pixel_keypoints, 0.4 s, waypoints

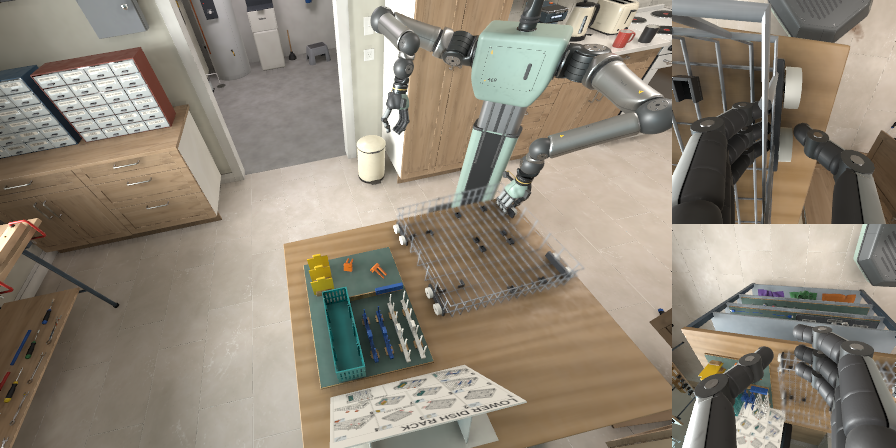R 243 -405 1277, -6 82 57, 96 -12 27, 21, tips 0 -20 145, 23 18 147, 0 19 147, -23 18 147. L 744 -74 1285, 9 64 77, 97 -24 8, 22, tips 0 19 144, 23 -21 147, 0 -21 146, -23 -21 147. Base. Camera 1014, -10 -66 -75

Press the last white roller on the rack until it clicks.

R561313500550357499561357501t500499500i500500500m500500500r500501500 L677434519672461520660465519t500506501i500496500m500496500r500496500 B500500500
